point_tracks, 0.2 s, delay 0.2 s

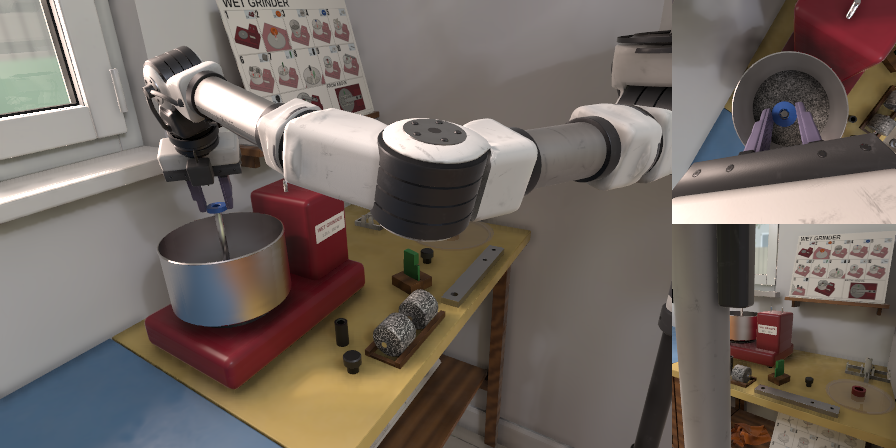R -198 -37 740, 1 66 75, 99 -13 9, 33. Base. Camera 498, -8 -92 -38
0: (196.5, 142.5, 0.650)
1: (198.2, 202.6, 0.737)
2: (230.5, 198.7, 0.742)
base: (0.000, 0.000, 0.000)

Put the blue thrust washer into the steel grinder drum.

0: (202.1, 170.4, 0.666)
1: (206.6, 225.5, 0.754)
2: (231.1, 222.5, 0.758)
